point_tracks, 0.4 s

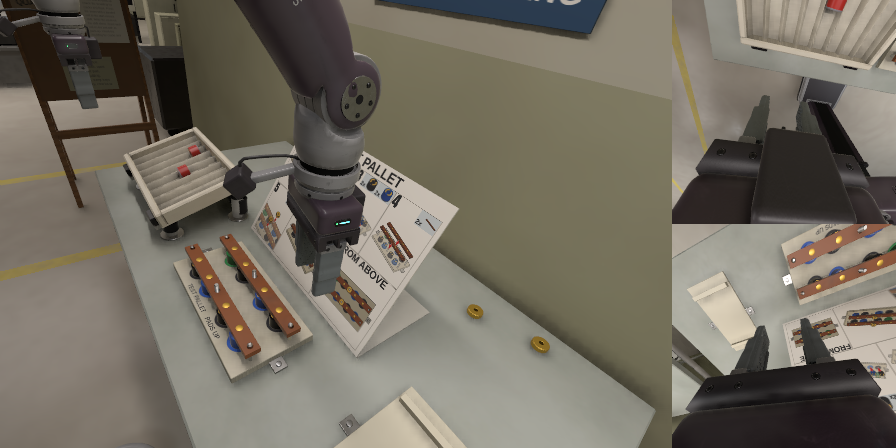R -27 59 430, -12 81 57, -44 -56 70, 46. L -522 -262 704, -10 81 58, 59 51 -62, 40. Base. Camera 514, 11 -81 -57
0: (323.2, 187.1, 0.361)
1: (324.5, 286.8, 0.407)
2: (304.2, 252.8, 0.453)
10: (65.5, 32.8, 0.635)
11: (88.0, 102.1, 0.686)
12: (84.1, 93.9, 0.723)
base: (0.000, 0.000, 0.000)

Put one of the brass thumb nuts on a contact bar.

0: (327.2, 189.0, 0.363)
1: (327.5, 288.0, 0.408)
2: (307.1, 253.9, 0.454)
10: (68.4, 33.2, 0.636)
11: (90.4, 102.4, 0.687)
12: (86.3, 94.1, 0.724)
base: (0.079, -0.050, 0.001)
